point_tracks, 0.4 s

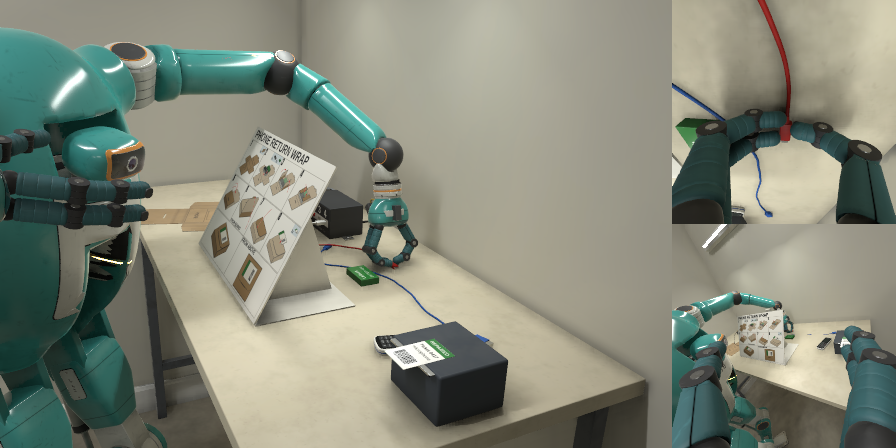R -238 -51 562, 53 -18 83, 79 44 -42, 126, tips 0 -75 146, 12 74 147, -12 74 147. L 117 89 1276, 6 99 14, 91 -11 41, 6, tips 0 15 130, 12 -6 130, -12 -11 130. Base. Camera 497, 1 -95 -32
0: (-57.2, 184.1, 0.463)
1: (34.9, 138.3, 0.592)
2: (131.4, 201.6, 0.531)
3: (0.000, -0.075, 0.146)
4: (0.012, 0.074, 0.147)
5: (-0.012, 0.074, 0.147)
10: (387.4, 208.8, 1.260)
11: (395.1, 263.9, 1.282)
12: (384.5, 265.6, 1.271)
13: (0.000, 0.015, 0.130)
14: (0.012, -0.006, 0.130)
15: (-0.012, -0.011, 0.130)
base: (0.000, 0.000, 0.000)

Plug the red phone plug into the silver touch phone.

0: (-56.7, 183.9, 0.463)
1: (35.2, 138.1, 0.593)
2: (131.7, 201.4, 0.531)
10: (387.5, 209.3, 1.260)
11: (394.7, 264.4, 1.282)
12: (385.4, 265.9, 1.273)
13: (0.000, 0.012, 0.128)
14: (0.012, -0.003, 0.131)
15: (-0.012, -0.010, 0.130)
